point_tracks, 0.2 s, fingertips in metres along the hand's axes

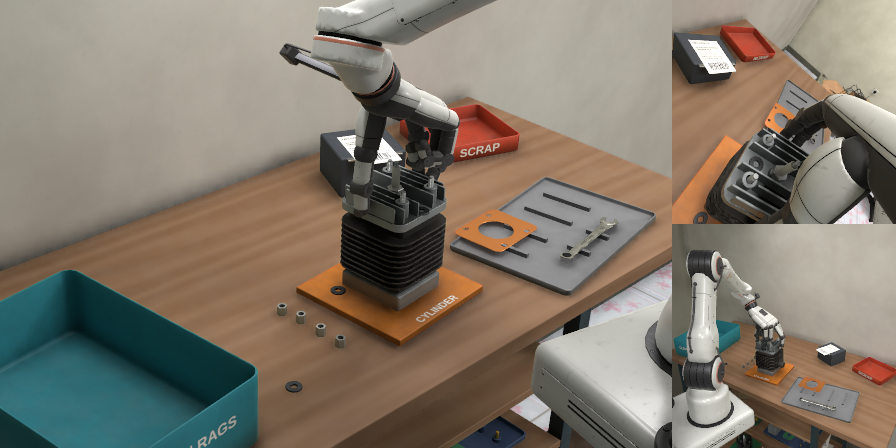R 83 -53 1575, -3 87 49, 67 -35 66, 118, tips 21 -4 176, 34 137 178, 9 135 178, -14 57 94, -30 55 84. Base. Camera 904, 2 -87 -49
0: (398.7, 106.4, 1.516)
1: (361.8, 201.5, 1.530)
2: (424.2, 169.4, 1.620)
3 thumb: (0.021, -0.004, 0.176)
4 index: (0.034, 0.137, 0.178)
5 middle: (0.009, 0.135, 0.178)
6 ring: (-0.014, 0.057, 0.094)
7 little: (-0.030, 0.055, 0.084)
base: (0.000, 0.000, 0.000)

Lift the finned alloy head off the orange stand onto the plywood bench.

0: (398.7, 106.1, 1.516)
1: (363.8, 200.2, 1.532)
2: (422.3, 170.1, 1.618)
3 thumb: (0.021, 0.002, 0.176)
4 index: (0.034, 0.132, 0.178)
5 middle: (0.009, 0.130, 0.178)
6 ring: (-0.014, 0.058, 0.094)
